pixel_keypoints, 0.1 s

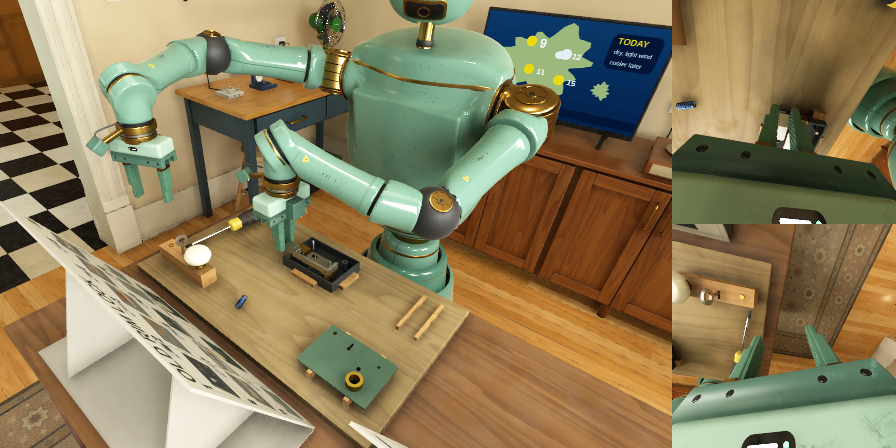R -375 -63 826, -4 83 55, -97 -17 19, 58. L -106 37 826, -3 83 55, 62 -42 66, 15. Base. Camera 551, 4 -83 -56

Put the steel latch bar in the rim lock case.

R304370500 L444453502450526496444532508 B500500500
